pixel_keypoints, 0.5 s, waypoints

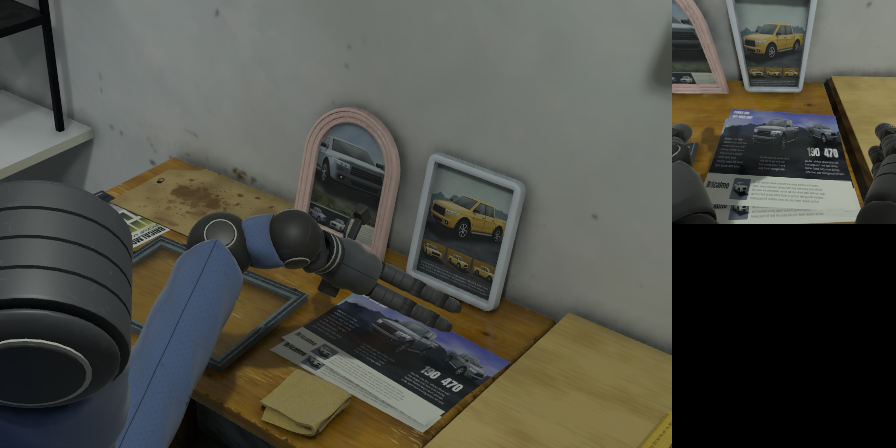R 79 91 1684, 52 27 81, 73 36 -58, 152, tips 0 -119 157, 15 118 160, -15 118 160. Camera 1064, 1 -85 -52

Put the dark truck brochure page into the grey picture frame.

R564548569545586559626649558t500501500i500500500m500500500
